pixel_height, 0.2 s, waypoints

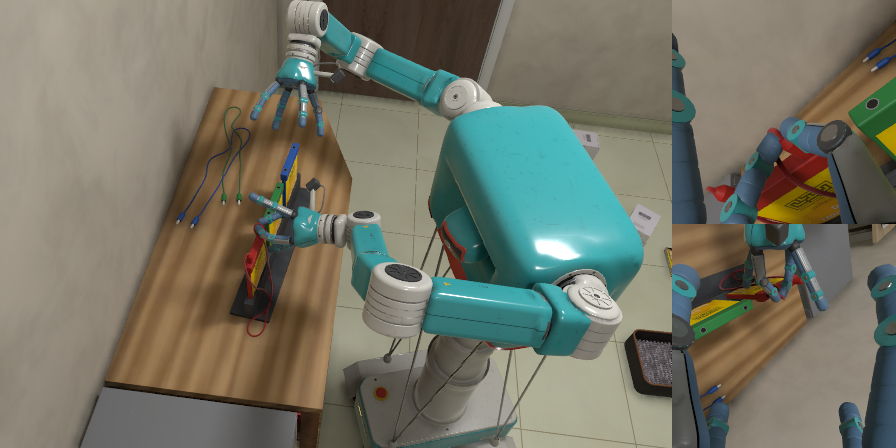R -45 844 936, -15 64 -75, -91 -39 -16, 126, tips 0 -73 123, 72 0 123, 0 72 123, -72 0 123. L -90 992 789, -95 23 21, 22 0 98, 1, tips 0 6 123, 84 0 118, 0 -9 124, -79 0 121. Base. Camera 1196, 5 78 63, 100 -6 0

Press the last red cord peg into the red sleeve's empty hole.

R287122351 L261225200500501500499t500476482i500500500m500533473r500500500 B500500500
